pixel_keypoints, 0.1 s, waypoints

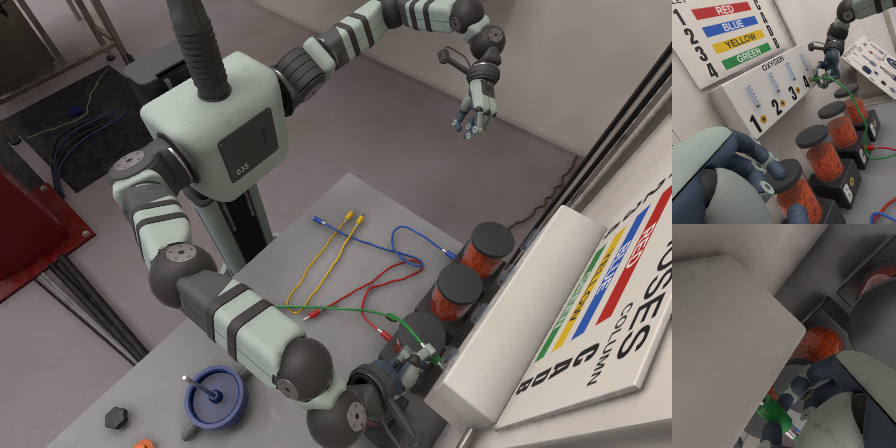R 148 192 581, 77 -55 32, 3 54 84, 4, tips 15 25 91, 17 46 92, 6 38 53, -8 37 47. L 266 -187 808, -34 79 50, -19 -58 79, 14, tips 14 -21 90, 14 -58 92, 6 -36 63, -8 -34 55. Base. Camera 861, -3 -55 -83

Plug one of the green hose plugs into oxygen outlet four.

R531764497596689493593694487t503515492i502484489m500500500r500500500 L655285500619362503628373496t499501500i500500499m500499498r500500500 B501500500
